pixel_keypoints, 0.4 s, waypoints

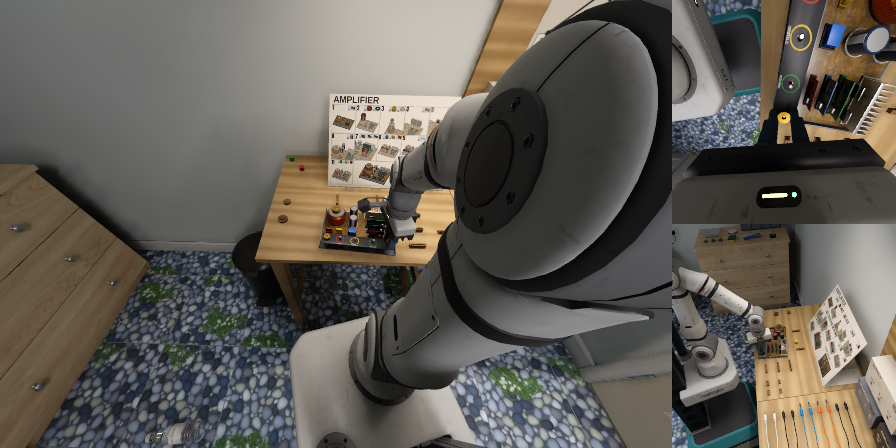R 149 47 620, 0 65 76, -16 -75 64, 17. Base. Head -14 50. Camera 552, 0 -64 -77

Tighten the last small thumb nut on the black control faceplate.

R562479501549529508555519493 B500500500
